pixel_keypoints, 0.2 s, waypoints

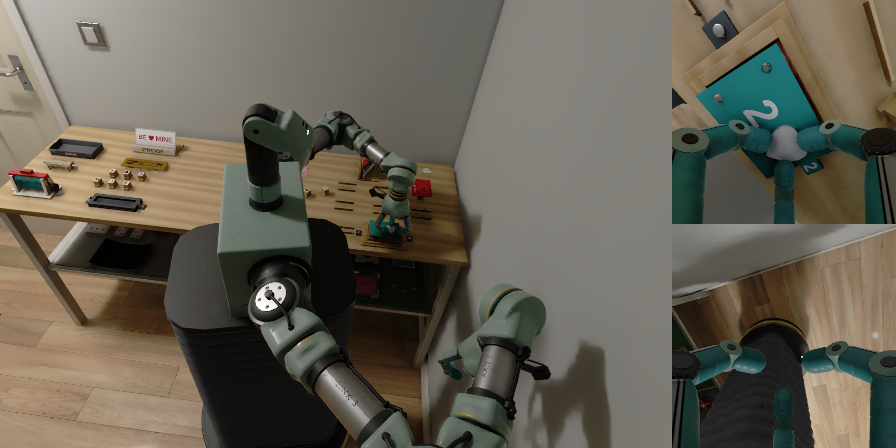R 260 308 797, -5 72 70, -79 39 -46, 36, tips 0 -26 133, 23 13 133, -23 13 133. L 184 20 1374, -5 72 69, 13 -68 72, 24, tips 0 21 133, 17 -10 133, -17 -10 133. Base. Camera 990, 5 -72 -69

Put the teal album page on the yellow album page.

R651689499642722501622749498t500499500i499501500m501501500 L558472507554508503554516511t500490493i486508490m514508490 B500500500
